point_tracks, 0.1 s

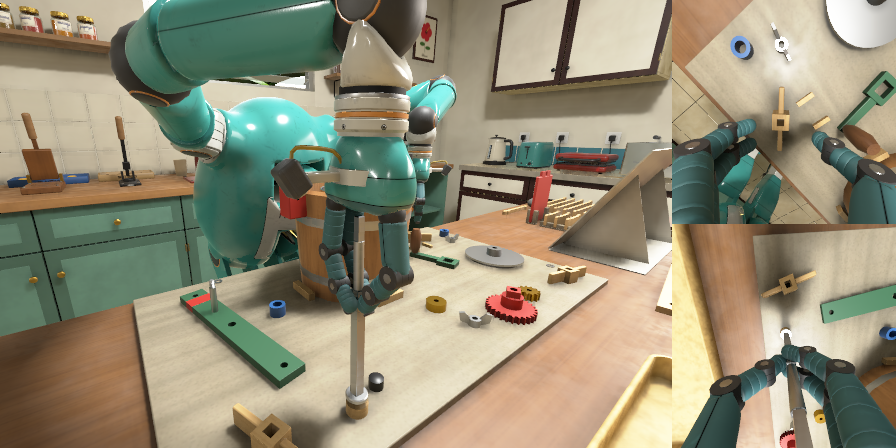R 25 69 296, -2 96 27, -58 -23 78, 0, tips 0 -5 144, 12 5 145, -12 5 145. L 211 -27 837, 0 96 27, -8 27 -96, 60, tips 0 39 145, 12 -38 146, -12 -38 147. Base. Camera 296, 0 -96 -28
0: (367.8, 167.9, 0.263)
1: (369.1, 301.1, 0.288)
2: (355.4, 292.2, 0.304)
3: (0.000, -0.005, 0.144)
4: (0.012, 0.005, 0.145)
5: (-0.012, 0.005, 0.145)
10: (417.5, 167.2, 0.804)
11: (416.7, 216.4, 0.798)
12: (411.7, 209.3, 0.875)
13: (0.000, 0.039, 0.145)
14: (0.012, -0.038, 0.146)
15: (-0.012, -0.038, 0.147)
base: (0.000, 0.000, 0.000)

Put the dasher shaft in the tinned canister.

0: (368.8, 131.8, 0.255)
1: (370.1, 272.0, 0.280)
2: (356.0, 264.5, 0.296)
3: (0.000, 0.000, 0.142)
4: (0.012, 0.002, 0.144)
5: (-0.012, 0.002, 0.144)
10: (417.4, 167.1, 0.805)
11: (416.6, 216.3, 0.798)
12: (411.6, 209.2, 0.876)
15: (-0.012, -0.039, 0.147)
